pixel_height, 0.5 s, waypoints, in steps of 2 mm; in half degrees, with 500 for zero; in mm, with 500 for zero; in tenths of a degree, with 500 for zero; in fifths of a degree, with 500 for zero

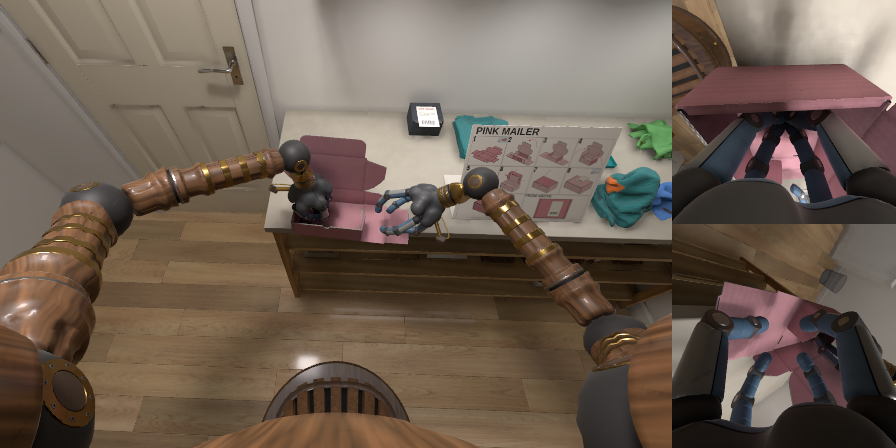R 162 797 516, -70 71 9, -63 -67 39, 66, tips 0 -43 179, 43 0 179, 0 43 179, -42 0 179. L -55 838 560, 17 98 5, -60 7 79, 0, tips 0 10 178, 7 -2 178, -3 -10 179, -10 1 180. Base. Head 0 58. Camera 1679, 0 85 53, 100 0 0

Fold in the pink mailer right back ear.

R392205437519477484500t500500500i501501500m500500500r500500500 L319215416500500500500t500479487i468502477m503535475r535499475 B500500500
